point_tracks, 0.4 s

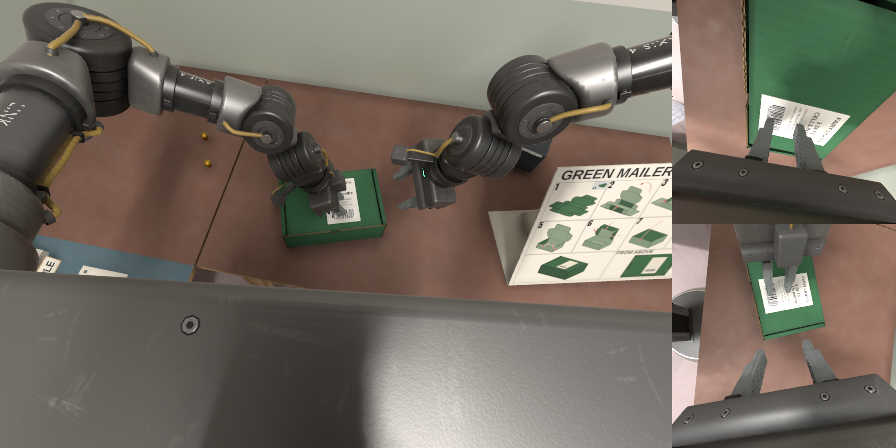R 132 -66 632, -33 19 92, -12 -98 15, 50. L 8 -45 725, 37 33 87, -12 -91 40, 28. Base. Camera 741, 0 -41 -91
0: (440.2, 169.0, 0.521)
1: (404.2, 206.9, 0.627)
2: (398.9, 172.7, 0.638)
10: (316.1, 179.4, 0.621)
11: (337.2, 193.9, 0.734)
12: (339.8, 212.6, 0.715)
base: (0.000, 0.000, 0.000)

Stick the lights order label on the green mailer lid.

0: (440.1, 169.1, 0.521)
1: (404.1, 207.0, 0.626)
2: (398.8, 172.8, 0.637)
10: (281.4, 159.9, 0.567)
11: (309.4, 173.5, 0.686)
12: (312.7, 204.4, 0.656)
base: (0.000, 0.000, 0.001)
